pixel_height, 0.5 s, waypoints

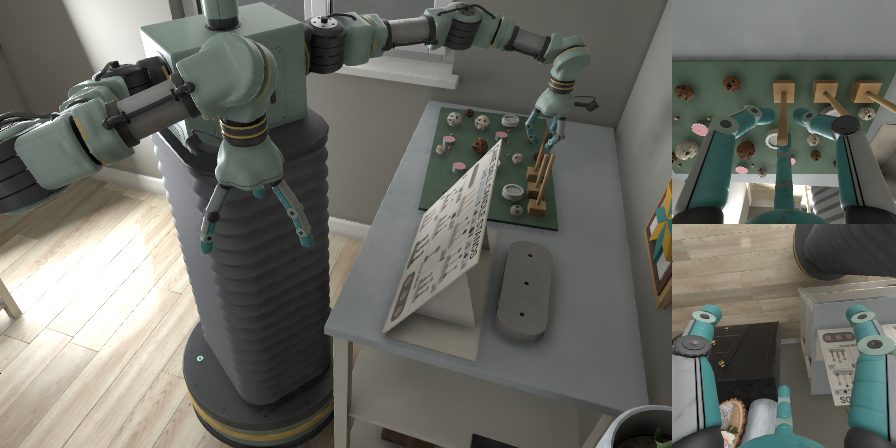R -119 486 577, 0 100 0, 82 0 58, 142, tips 0 -82 147, 71 41 147, -71 41 147. L 568 721 1206, 0 100 0, 26 0 -97, 25, tips 0 21 147, 18 -10 146, -18 -10 146. Base. Camera 857, 0 65 76, 100 0 0

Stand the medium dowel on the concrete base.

R257222372500500500500 L541149106499500500504t500501500i502499501m497499501 B500500500
